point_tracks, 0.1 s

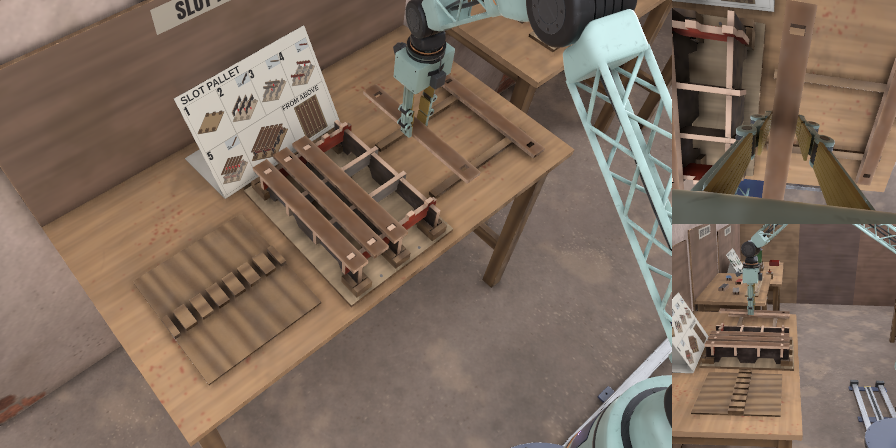R 207 -266 1646, 0 56 83, 78 -52 35, 44. Base. Camera 2171, 1 -56 -83
0: (419.0, 87.6, 1.546)
1: (405.0, 127.0, 1.635)
2: (422.9, 115.6, 1.657)
base: (0.000, 0.000, 0.000)

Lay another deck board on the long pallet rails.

0: (402.8, 97.3, 1.527)
1: (390.5, 136.1, 1.616)
2: (406.0, 126.2, 1.636)
